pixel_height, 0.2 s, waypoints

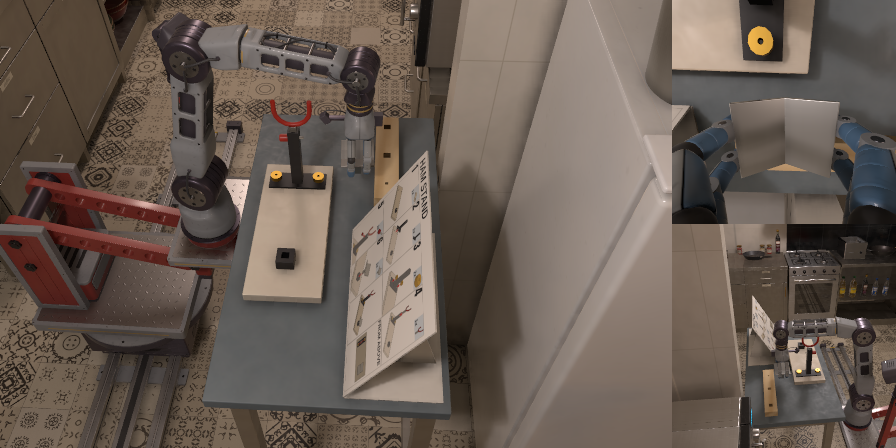R 35 1033 1085, -1 100 0, 1 0 100, 76, tips 18 -49 146, 18 42 146, -18 41 146, -18 -41 146. Base. Camera 1121, -1 76 65, 100 2 0

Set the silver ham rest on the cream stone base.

R353171096501530502485t500513499i500483499m500485499r500514499 B500500500
